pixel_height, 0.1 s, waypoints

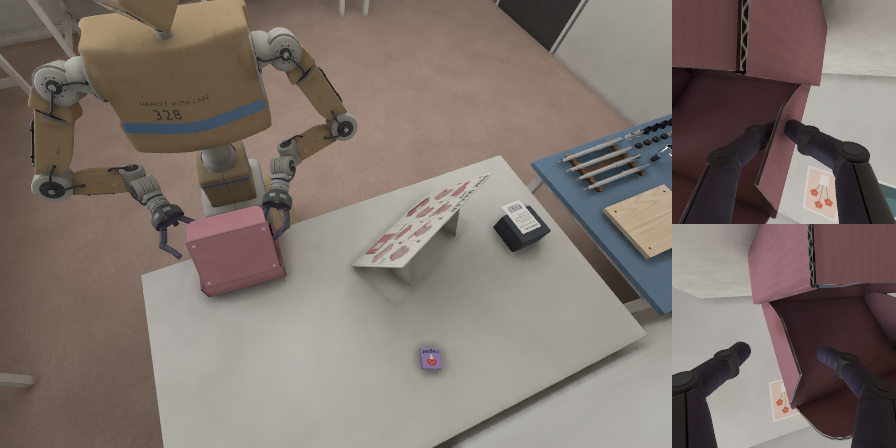R -414 896 413, 64 21 -74, 76 -13 63, 60, tips 0 -39 146, 0 38 147. L -174 905 454, -9 21 -97, 99 13 -6, 0, tips 0 8 145, 0 -7 147. Base. Camera 1023, 2 88 48, 100 -2 0

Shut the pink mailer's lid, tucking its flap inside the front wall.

R177239155503475517501t500500500i500500500 L271235117501500500500t500492497i500518491 B500501500
